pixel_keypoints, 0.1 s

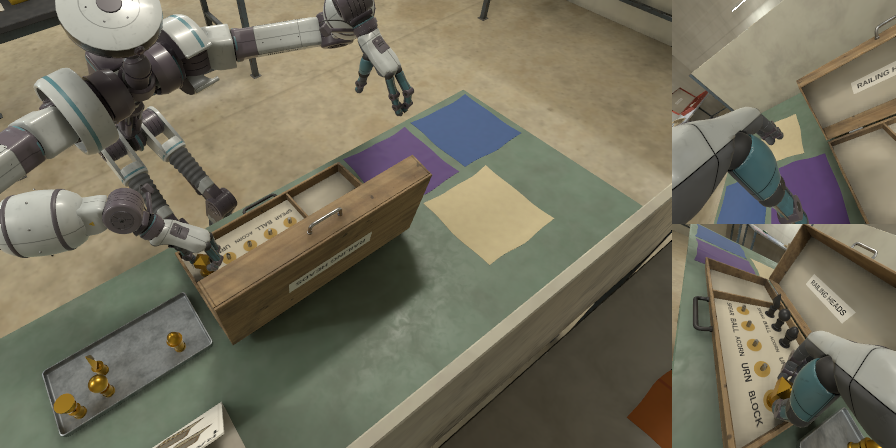R -353 95 1188, 4 60 80, 99 8 -11, 29, tips 21 31 153, 30 80 155, 5 81 154. L 117 -339 1198, 4 61 79, -74 -52 43, 119, tips 22 14 152, 30 -130 154, 6 -130 154. Base. Camera 1056, -4 -61 -79

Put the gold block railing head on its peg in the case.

R354514502362552501374553502t500504500i500497500m500499500 B500500500
